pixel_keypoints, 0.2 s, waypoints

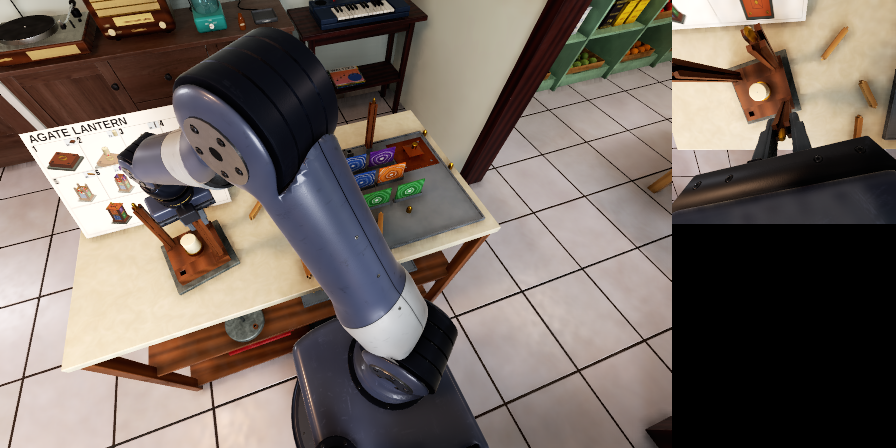R -313 -5 673, -9 42 90, 83 -47 31, 20. Base. Camera 757, 0 -55 -84

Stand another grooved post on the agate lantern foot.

R343459511358501514367495505 B500500500
